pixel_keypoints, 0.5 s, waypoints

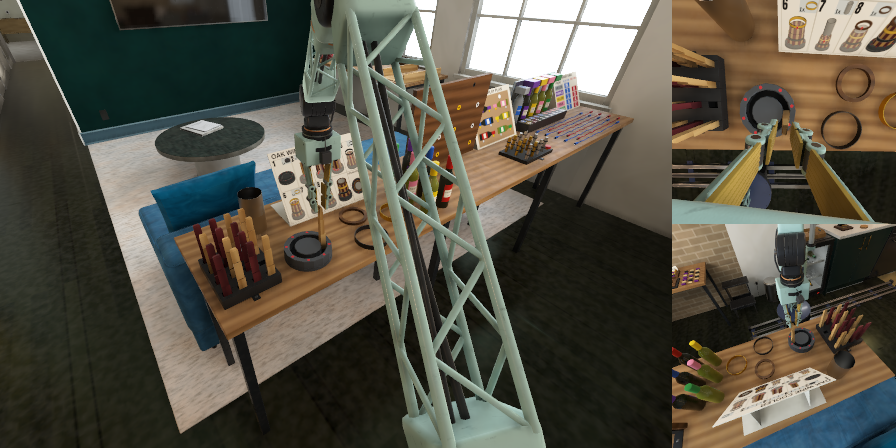R -55 -71 1114, 0 80 59, 87 -29 39, 26. Base. Camera 810, 0 -80 -59

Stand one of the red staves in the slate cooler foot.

R464408454459461460473457453 B500500500
